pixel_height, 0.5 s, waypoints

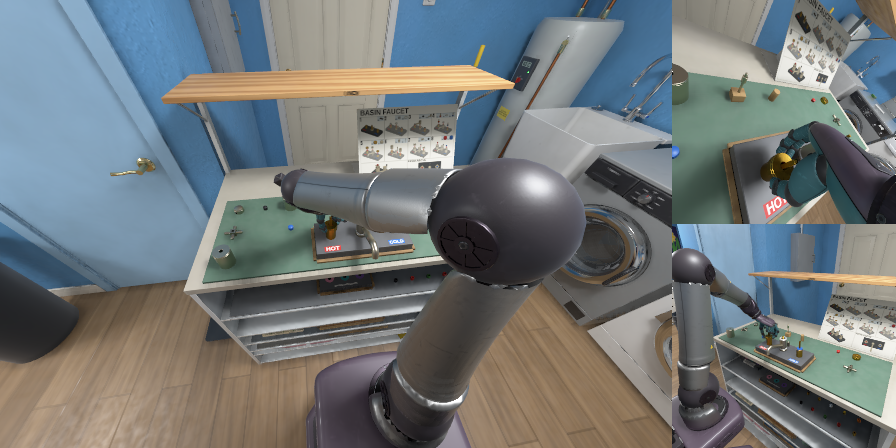R -17 487 469, -2 100 0, 63 1 78, 33, tips 15 23 124, 25 69 125, 7 72 125, -11 43 56, -22 42 51. Base. Head -7 46. Camera 580, 0 72 70, 100 0 0

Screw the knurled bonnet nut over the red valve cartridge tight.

R330224093499638499485t503524493i497484496m499486495r500500500l501499500 B500500500
